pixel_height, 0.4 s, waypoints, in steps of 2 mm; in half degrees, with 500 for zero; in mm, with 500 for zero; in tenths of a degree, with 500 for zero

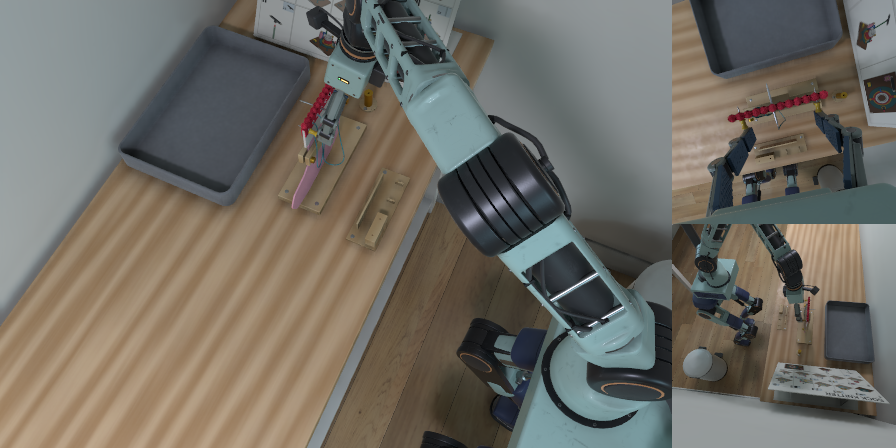R -14 856 640, -18 98 9, 42 0 91, 101. Base. Camera 1825, -2 89 45, 100 3 0

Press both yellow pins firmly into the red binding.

R336109485500500500500 B500500500
